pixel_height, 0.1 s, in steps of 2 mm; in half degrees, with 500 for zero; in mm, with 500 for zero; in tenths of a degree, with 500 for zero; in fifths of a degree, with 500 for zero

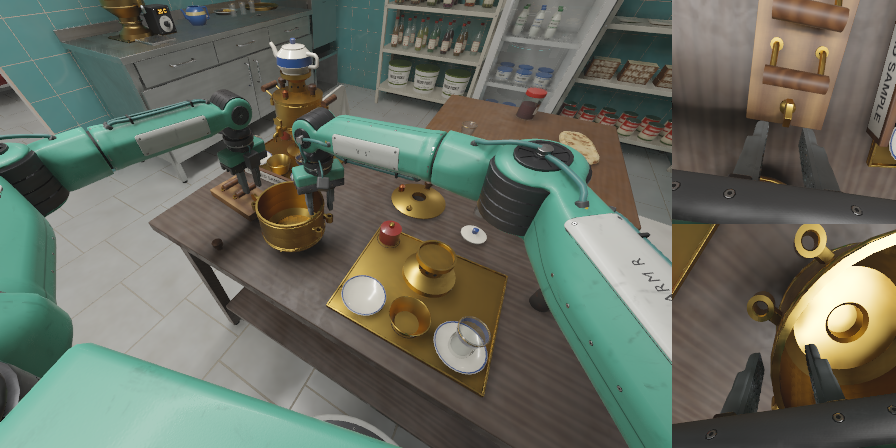R -39 465 506, 0 100 1, -94 1 -34, 40. L -233 462 592, 0 100 0, 62 0 79, 30. Base. Head 15 46. Camera 1278, 0 72 69, 100 0 0

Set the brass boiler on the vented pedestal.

R320208404500500500500 L251184408 B500500500
